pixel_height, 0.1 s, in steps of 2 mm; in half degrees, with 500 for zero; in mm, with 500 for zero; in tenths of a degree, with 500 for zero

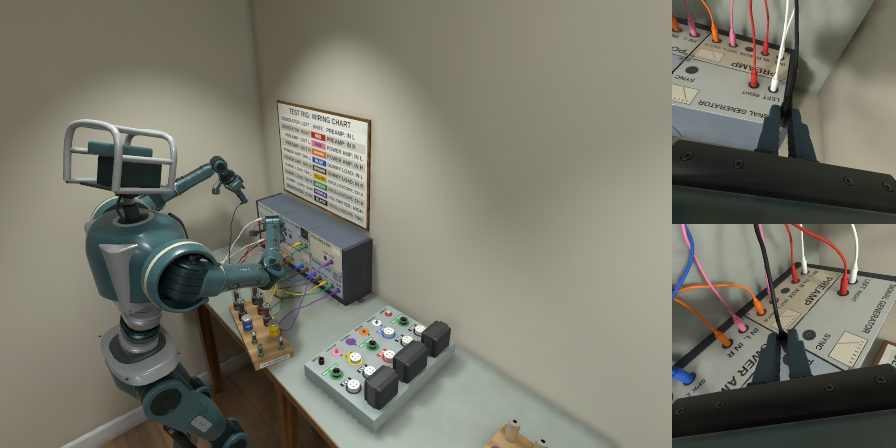R -273 806 1527, -10 65 75, -45 -71 55, 11. L -430 705 1689, 34 90 28, -65 1 76, 11. Base. Camera 1779, -1 44 90, 100 2 0

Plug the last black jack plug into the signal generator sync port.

R277235486500500500490 L243199537500500500490 B500500500
